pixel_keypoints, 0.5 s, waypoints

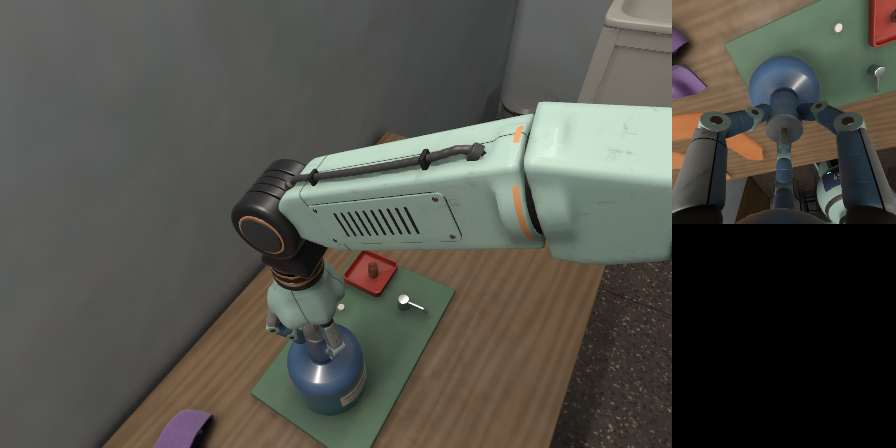R -27 155 590, 11 68 73, 99 -16 1, 31, tips 0 -24 146, 21 12 146, -20 12 145. Camera 706, -12 -67 -73

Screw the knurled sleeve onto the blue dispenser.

R466591499460660508500664491t500496500i504502500m496502500
